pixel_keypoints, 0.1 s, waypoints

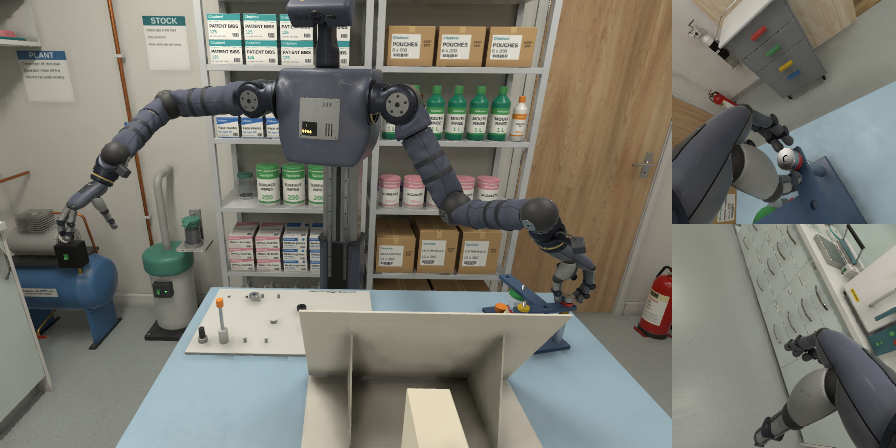R -680 19 1108, -1 93 36, -70 25 -67, 96, tips 15 -12 123, 21 106 124, 4 106 125, -13 107 122, -28 104 102. L 525 163 902, -1 93 36, -99 4 -14, 33, tips 15 -23 125, 24 -71 126, 6 -71 125, -10 -41 66, -22 -39 60. Base. Camera 615, 1 -93 -37

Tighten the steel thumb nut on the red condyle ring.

R247447500278501500232517500t500500500 L741534500722606502736605499t500491500i500510500m500508500r500500499l500500500 B500500500
